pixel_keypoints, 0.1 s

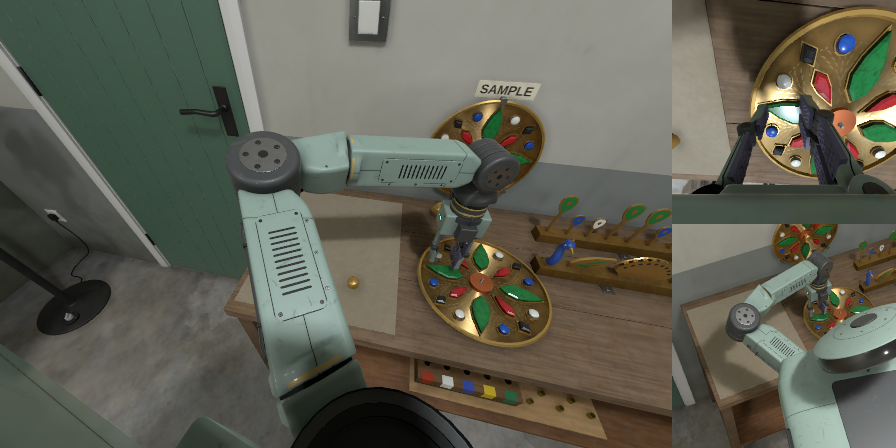R 257 76 600, 0 71 70, 99 10 -10, 39. Base. Camera 1307, 0 -72 -70

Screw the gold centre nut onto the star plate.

R600497485573551482599552491 B500500500
